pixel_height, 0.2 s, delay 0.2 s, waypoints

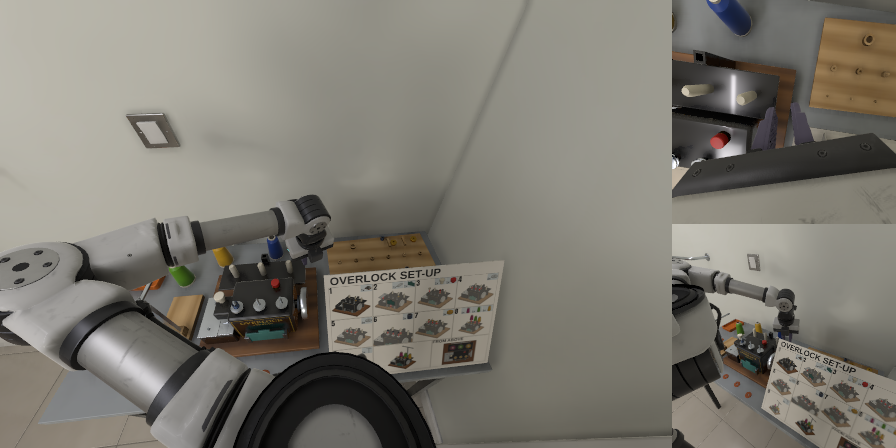R -75 548 389, -11 97 21, 89 0 45, 21. Base. Camera 715, 0 72 69, 100 0 0

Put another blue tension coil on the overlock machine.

R336247138500503500500 B500500500
